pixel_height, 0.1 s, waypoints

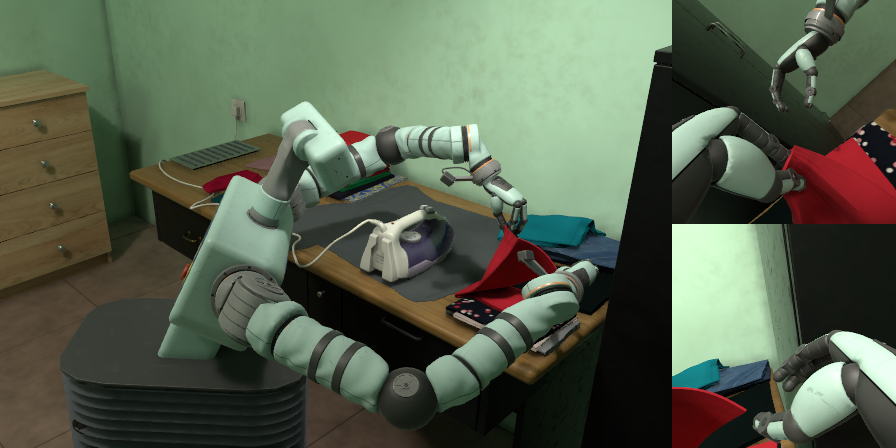R 429 625 1113, -1 48 88, 95 -27 16, 32, tips 12 17 104, 18 62 105, 4 62 105. L 348 596 1227, 13 99 -11, -74 17 65, 0, tips 12 -32 105, 18 -41 105, 3 -41 107. Camera 788, 0 42 91, 100 1 0

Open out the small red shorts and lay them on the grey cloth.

R565269161506500500499t500500500i500499500m500501500 L510232193500500501500t507458471i496528482m503518488
